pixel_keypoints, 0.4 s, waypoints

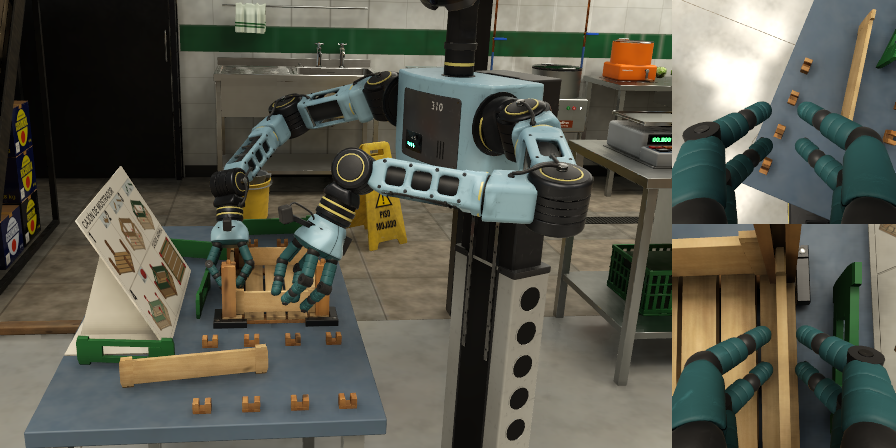R -230 126 1613, 4 98 -20, -100 2 -8, 20, tips 19 -18 131, 19 18 131, -19 18 131, -19 -18 131. L -69 113 1170, -46 89 4, -46 -28 84, 21, tips 19 19 131, 19 -18 131, -19 -18 131, -19 18 131. Base. Camera 665, 2 -95 -30

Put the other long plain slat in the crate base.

R365408486370489484349488487t500500500i500500500m500500500r500500500 L415552556375632562380649558i500500499m500500500r500500500 B500500500
